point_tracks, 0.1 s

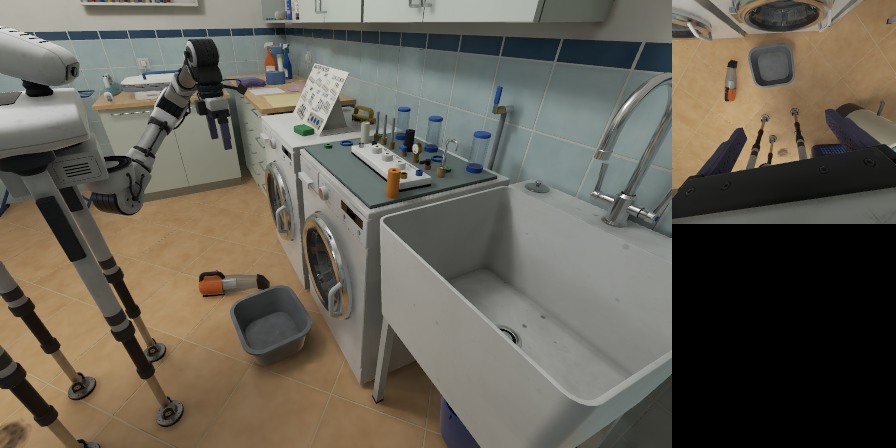R -337 -246 940, 1 85 53, 57 43 -70, 110. Base. Camera 1307, -1 -85 -53
0: (210.7, 95.2, 0.876)
1: (212.7, 133.4, 0.985)
2: (227.2, 144.6, 0.894)
base: (0.000, 0.000, 0.000)

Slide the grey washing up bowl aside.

0: (212.1, 102.2, 0.885)
1: (214.0, 139.2, 0.994)
2: (228.3, 150.8, 0.904)
